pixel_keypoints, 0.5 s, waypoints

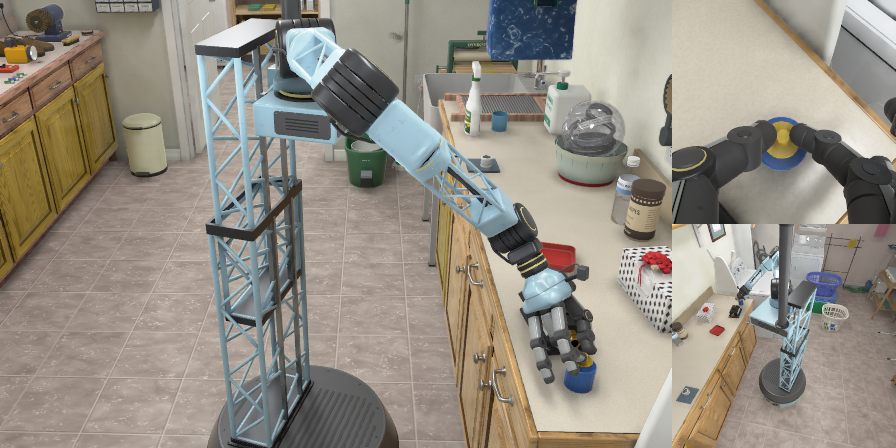R 491 249 1378, 49 87 -11, -70 31 -65, 11, tips 0 -19 176, 30 95 176, 0 15 178, -30 95 176. Base. Camera 962, -2 -88 -47

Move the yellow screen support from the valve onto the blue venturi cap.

R713595494751665499738682489t500488500i500518490m500512499r500517491 B500500500
